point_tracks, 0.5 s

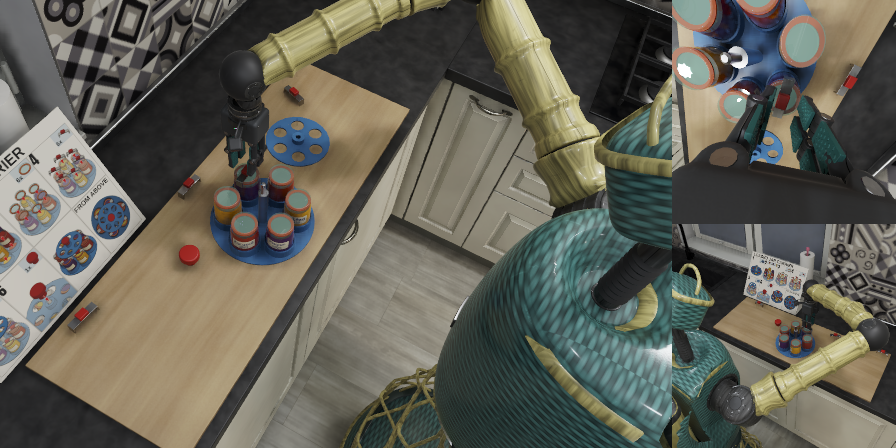R -188 -137 1243, -11 54 83, -89 -42 16, 31. Base. Camera 2036, 11 -54 -83
0: (244.1, 117.9, 1.143)
1: (255.7, 162.4, 1.239)
2: (234.6, 152.5, 1.247)
base: (0.000, 0.000, 0.000)

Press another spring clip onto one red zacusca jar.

0: (242.3, 84.6, 1.202)
1: (256.7, 128.9, 1.300)
2: (229.9, 120.9, 1.304)
